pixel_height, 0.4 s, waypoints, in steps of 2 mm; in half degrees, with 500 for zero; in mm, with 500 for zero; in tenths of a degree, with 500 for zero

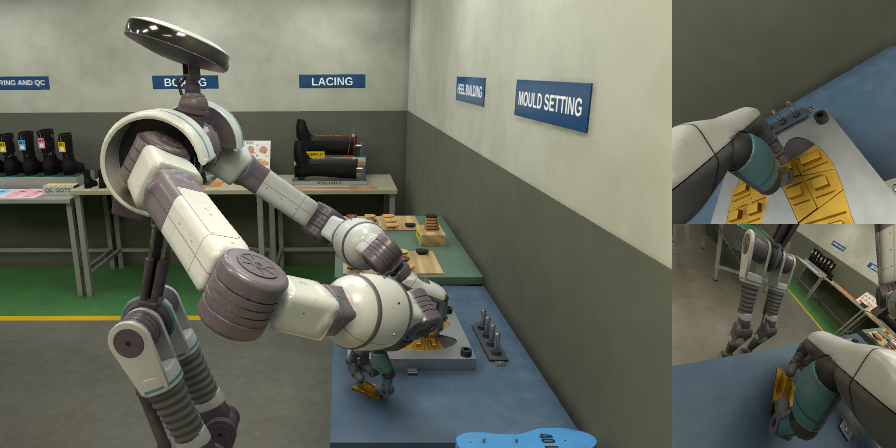R 76 716 1177, -1 100 -1, -64 0 77, 23, tips 24 28 134, 25 89 135, 8 54 93. L 250 672 1390, 8 100 1, -99 8 -11, 0, tips 21 -44 153, 24 -71 155, 9 -55 79. Base. Camera 1547, 0 26 97, 100 1 0

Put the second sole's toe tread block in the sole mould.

R369389413500500500496t500503500i500496500m500500500 L430329438500500500500t501489496i503513496m500500500 B500500500
